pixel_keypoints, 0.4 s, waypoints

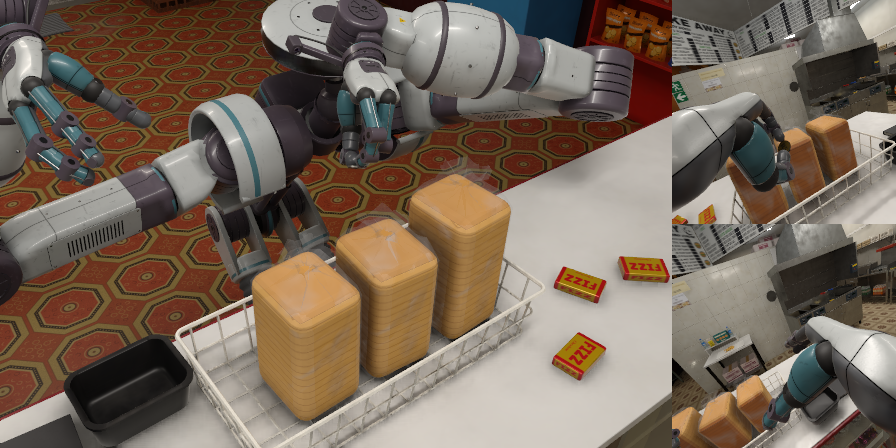R -259 -101 808, 80 58 17, -15 46 -87, 119, tips 21 -14 152, 30 130 154, 6 130 155. L 34 -75 953, -8 100 0, -35 -2 94, 9, tips 24 -37 133, 26 -76 135, 9 -55 81. Camera 737, 0 -80 -60

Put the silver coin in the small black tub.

R189275500302341500251404500 L446373471437507453437504460t500497499i500503499m500500500
